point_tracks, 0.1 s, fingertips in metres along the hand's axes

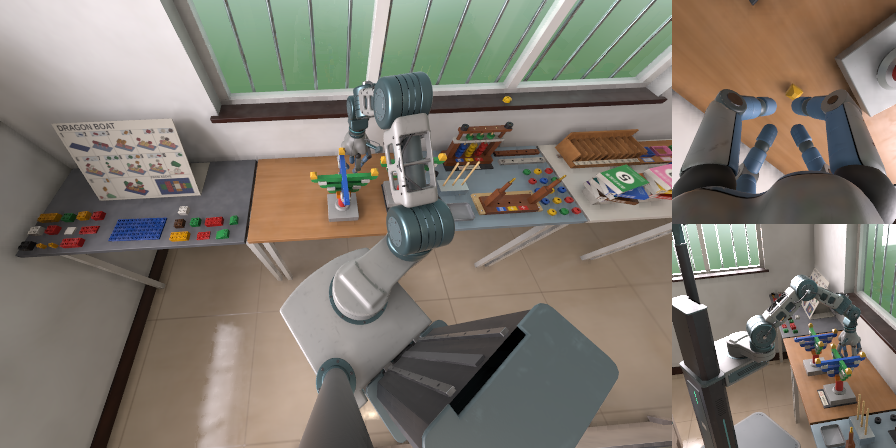R 74 -248 943, 0 48 88, -98 16 -9, 33, tips 0 -26 157, 26 0 157, 0 26 157, -26 0 158. Base. Head -36 61. Camera 1530, 0 -48 -88
0: (354.9, 141.1, 0.838)
1: (358.7, 163.2, 0.945)
2: (346.4, 164.9, 0.940)
3 thumb: (0.000, -0.026, 0.157)
4 index: (0.026, 0.000, 0.157)
5 middle: (0.000, 0.026, 0.157)
6 ring: (-0.026, 0.000, 0.158)
base: (0.000, 0.000, 0.000)
head: (-0.636, 1.067)

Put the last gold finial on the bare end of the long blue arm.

0: (354.2, 148.9, 0.854)
1: (358.0, 169.6, 0.962)
2: (345.8, 171.3, 0.957)
4 index: (0.026, 0.000, 0.158)
5 middle: (0.000, 0.027, 0.158)
6 ring: (-0.026, 0.000, 0.157)
